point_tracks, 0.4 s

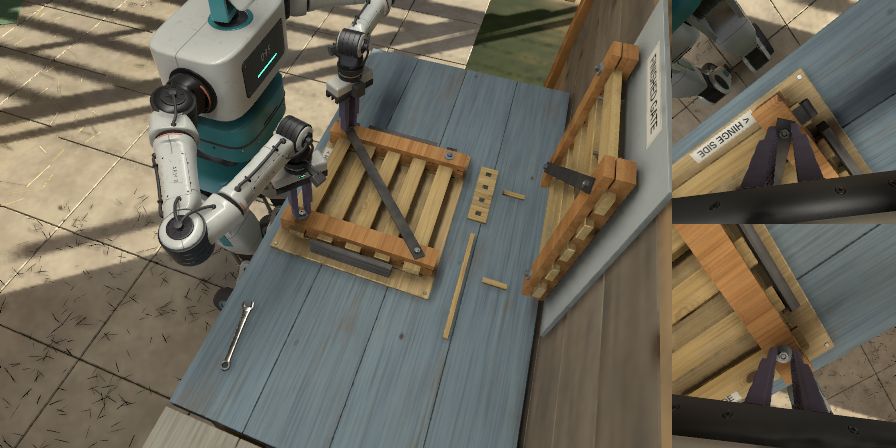R -86 -35 1176, 0 58 81, -88 38 -27, 21. L 37 -291 1362, 0 59 81, 76 -53 39, 21. Base. Camera 1023, 0 -58 -81
0: (297.4, 177.4, 1.078)
1: (307.8, 206.2, 1.181)
2: (293.0, 212.2, 1.170)
10: (348.8, 88.7, 1.266)
11: (352.9, 119.6, 1.370)
12: (342.4, 125.9, 1.355)
base: (0.000, 0.000, 0.000)

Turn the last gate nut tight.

0: (297.5, 177.4, 1.078)
1: (302.6, 202.9, 1.187)
2: (298.3, 215.6, 1.164)
10: (348.7, 88.8, 1.265)
11: (347.6, 117.9, 1.374)
12: (347.8, 127.5, 1.350)
